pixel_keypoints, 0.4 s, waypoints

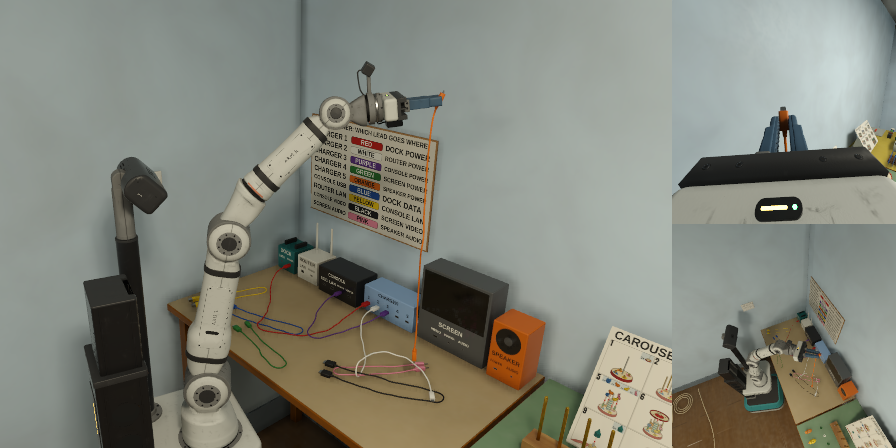R 220 -273 1256, 99 -12 2, 6 35 -94, 13. Base. Camera 970, 3 -93 -36

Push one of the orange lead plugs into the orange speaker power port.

R544325500596313498599317502 B500500500
